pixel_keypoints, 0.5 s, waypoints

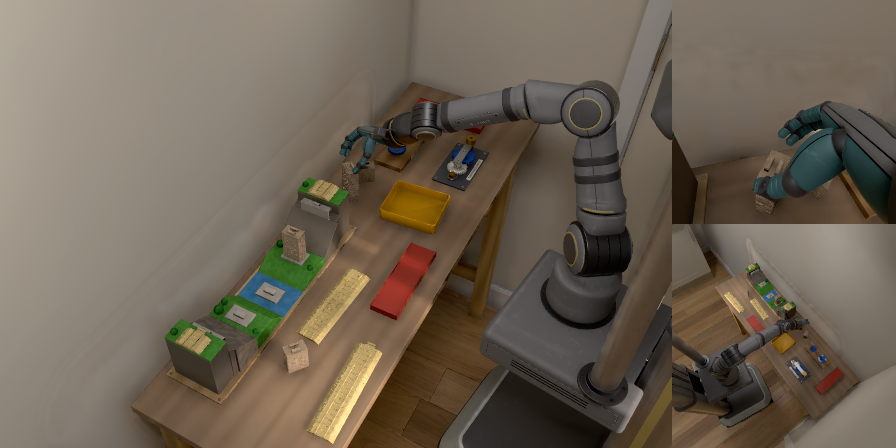R 33 -141 1529, -54 73 43, -36 -66 66, 52, tips 13 7 104, 18 72 105, 3 72 106. Base. Camera 1095, -2 -70 -71

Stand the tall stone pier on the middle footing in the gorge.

R543356515518430518509408510t500508500i500490500m500489499 B500500500
